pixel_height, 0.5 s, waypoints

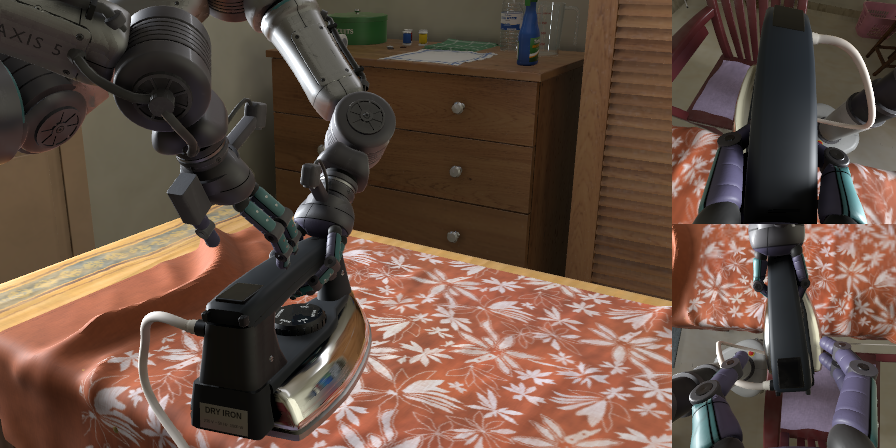R -72 226 606, 23 87 44, 89 0 -46, 58, tips 0 -35 96, 8 34 97, -8 34 97. L -39 293 669, -35 67 -66, -89 0 46, 0, tips 0 4 92, 8 -7 94, -8 5 93. Camera 484, 0 33 94, 100 1 0

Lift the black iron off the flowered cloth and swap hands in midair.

R259270231504495493501t500500500i500500500m500500500 L295284194499500500500t500481486i500520487m500511494
